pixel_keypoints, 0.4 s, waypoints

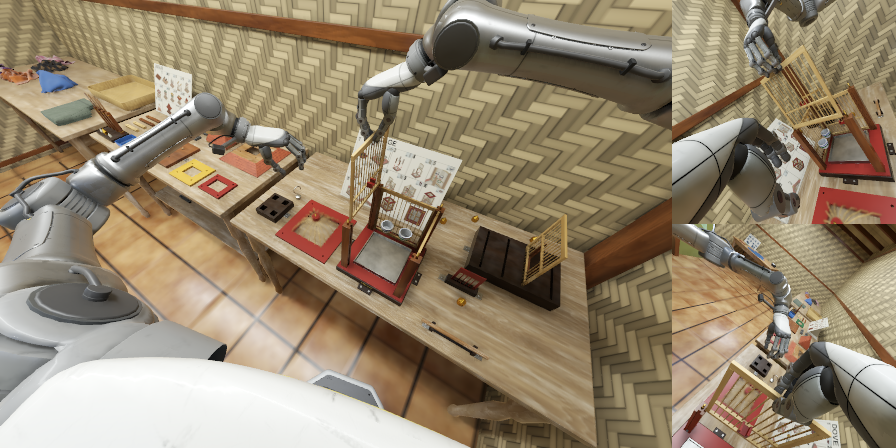R 84 -201 505, 0 60 80, -86 -42 31, 1, tips 17 43 134, 25 60 136, 6 60 136, -11 80 132. L -135 -168 672, 34 57 75, -93 31 19, 44, tips 14 -20 134, 25 -81 136, 6 -81 135, -11 -82 131. Base. Camera 734, 0 -64 -77

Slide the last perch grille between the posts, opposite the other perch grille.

R544277503538368505533365500t502513495i499492497m500492496 L432363500444422501465408499t500499500i500500500m500500500r500499500 B500500500
